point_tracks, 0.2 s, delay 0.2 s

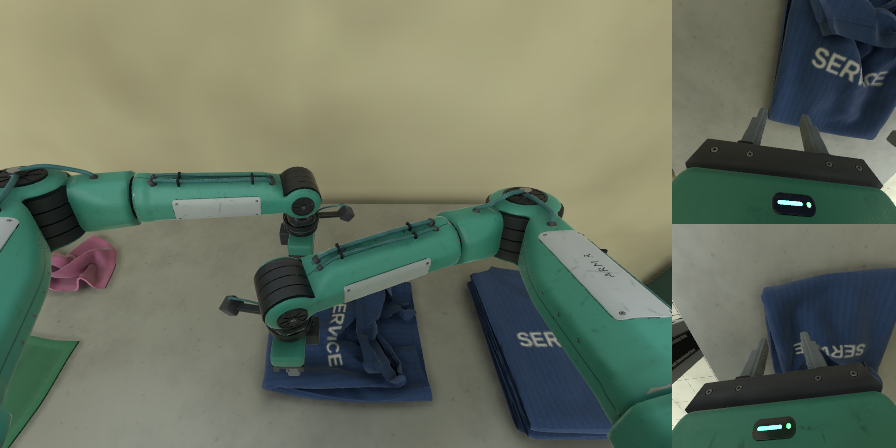R -74 235 544, -3 70 71, 0 -72 70, 48. L -71 88 686, -2 70 72, -1 72 -70, 48. Base. Head 0 46. Camera 1474, 0 -69 -72
0: (289.2, 321.9, 0.458)
1: (292.7, 372.3, 0.520)
2: (296.1, 334.2, 0.567)
10: (301.0, 225.1, 0.600)
11: (302.9, 273.6, 0.663)
12: (305.2, 249.6, 0.710)
base: (0.000, 0.000, 0.000)
head: (-0.002, 0.799)

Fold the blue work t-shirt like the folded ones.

0: (264.9, 321.2, 0.458)
1: (273.1, 371.6, 0.520)
2: (278.1, 333.5, 0.568)
10: (283.3, 224.7, 0.601)
11: (288.1, 273.3, 0.663)
12: (291.4, 249.4, 0.711)
